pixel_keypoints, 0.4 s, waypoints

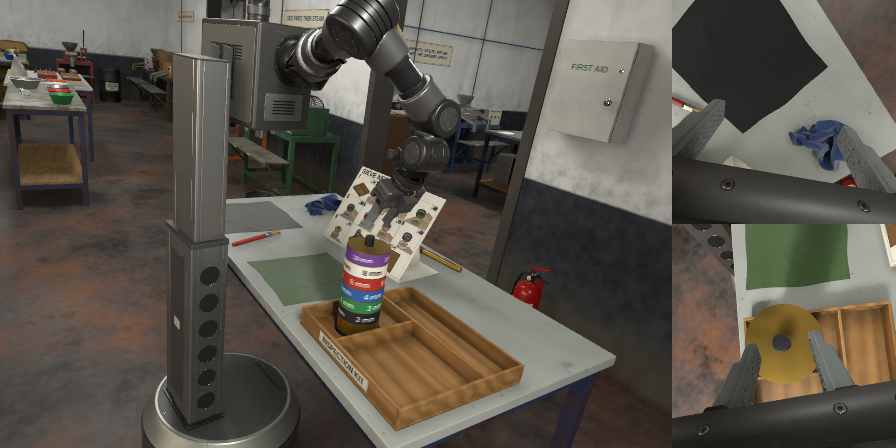R 98 -7 1100, -40 64 65, 79 -11 60, 48. L -281 -367 1901, -12 94 33, 38 -27 88, 110. Base. Camera 654, 12 -93 -34

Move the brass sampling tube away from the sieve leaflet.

R611427590576478586595474583 L432317500 B500500500
